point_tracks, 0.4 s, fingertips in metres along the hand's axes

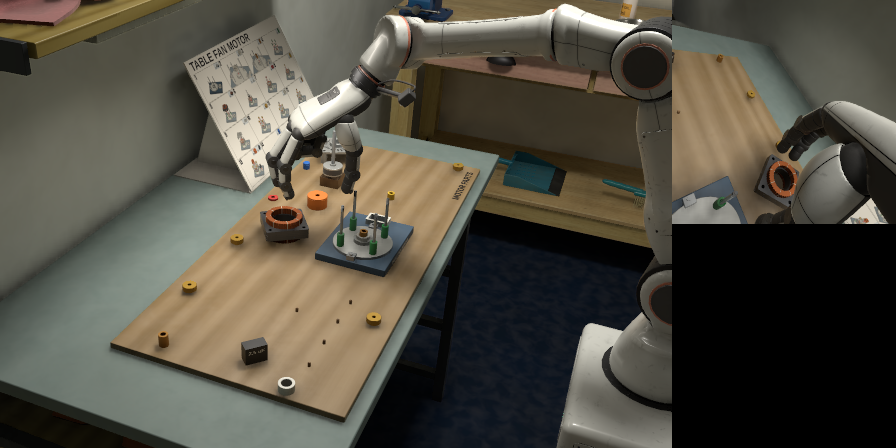R -33 -70 1373, -6 86 51, -98 5 -21, 88, tips 21 12 177, 34 121 178, 9 121 178, -14 57 94, -31 56 84. Base. Camera 766, 4 -86 -50
0: (320.2, 123.0, 1.311)
1: (345.6, 183.1, 1.384)
2: (287.0, 185.5, 1.361)
3 thumb: (0.021, 0.012, 0.177)
4 index: (0.034, 0.121, 0.178)
5 middle: (0.009, 0.121, 0.178)
6 ring: (-0.014, 0.057, 0.094)
7 little: (-0.031, 0.056, 0.084)
base: (0.000, 0.000, 0.000)

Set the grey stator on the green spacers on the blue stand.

0: (293.3, 124.7, 1.343)
1: (319.5, 183.5, 1.416)
2: (261.9, 186.4, 1.391)
4 index: (0.034, 0.120, 0.178)
6 ring: (-0.014, 0.057, 0.093)
7 little: (-0.030, 0.056, 0.084)
base: (0.000, 0.000, -0.001)
